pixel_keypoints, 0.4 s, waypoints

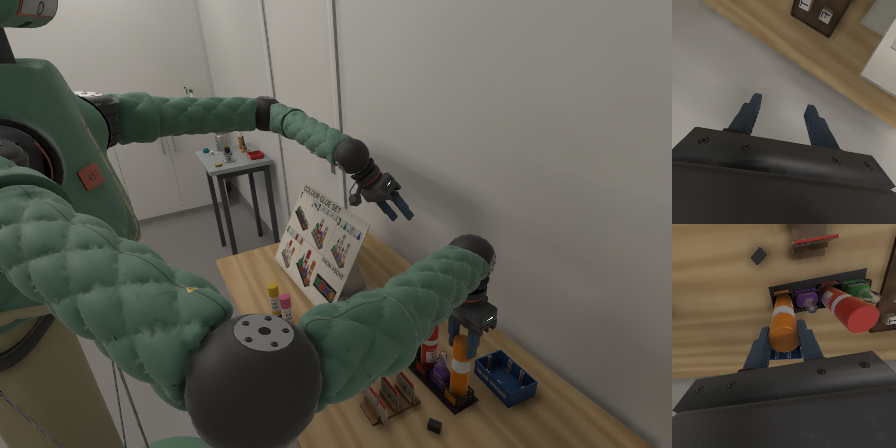R 258 249 833, 7 90 44, -53 -34 78, 36. L 172 -23 1092, 64 70 32, -46 2 89, 60. Base. Camera 756, -7 -90 -44

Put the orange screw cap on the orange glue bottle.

R628616507632698510616676504 L536436500555486497571485503 B500500500
